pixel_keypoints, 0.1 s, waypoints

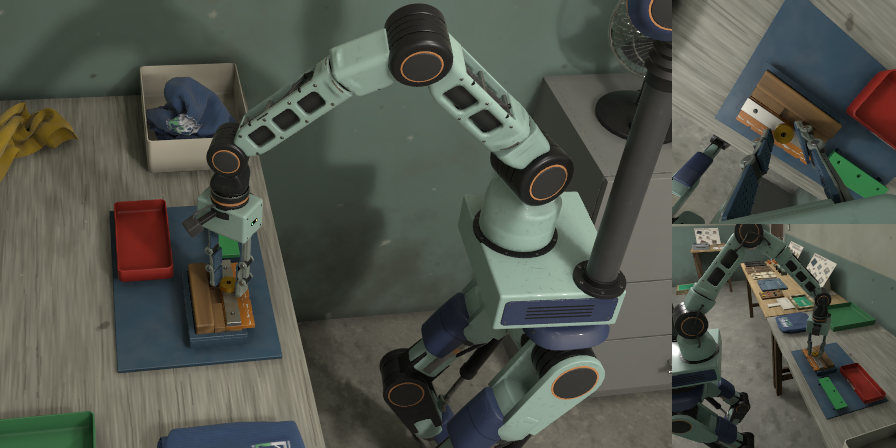R -188 96 1851, -8 76 64, -88 -35 32, 39. Base. Camera 1365, 8 -76 -65

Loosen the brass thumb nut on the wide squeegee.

R393503500398597494388565506 B500500500
